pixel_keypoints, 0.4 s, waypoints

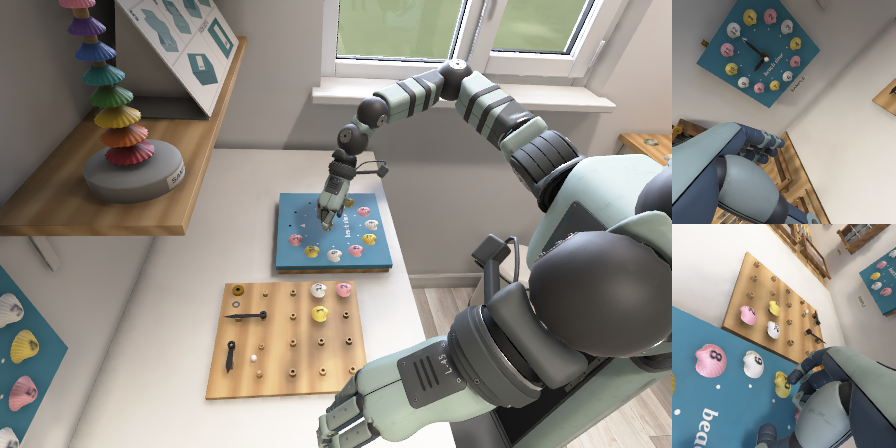R -6 1 880, -7 74 67, -45 58 -68, 29, tips 13 10 91, 13 68 91, 5 36 62, -8 34 55. L 42 169 322, -6 74 67, 98 -8 18, 81, tips 13 10 103, 18 -89 104, 3 -89 105, -11 -90 102. Base. Camera 672, 7 -74 -67

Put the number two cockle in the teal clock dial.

R512508378510559389503579390i500500500m500500500r500500500 L576683497601774498491805498 B500500500
